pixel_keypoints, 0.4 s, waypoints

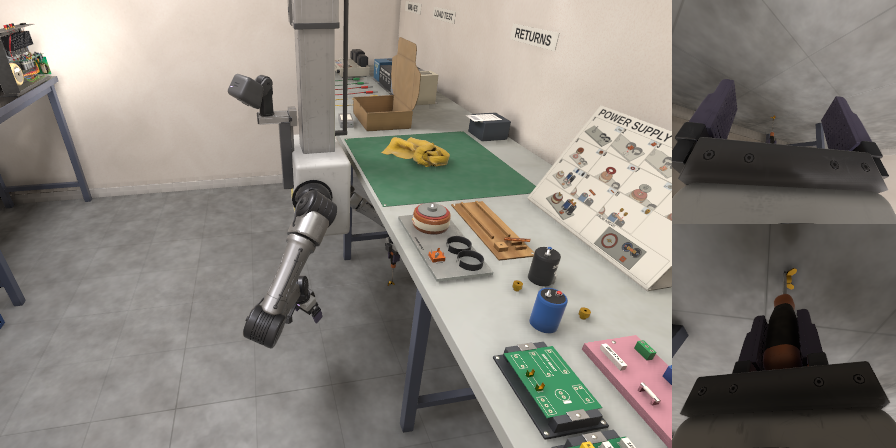R 295 171 2151, 0 85 52, 49 45 -74, 29. L -108 343 1649, 20 69 69, -76 -33 56, 94. Base. Camera 1429, 0 -85 -52

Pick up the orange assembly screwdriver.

R556521496553549491555552501 L464603500 B500500500
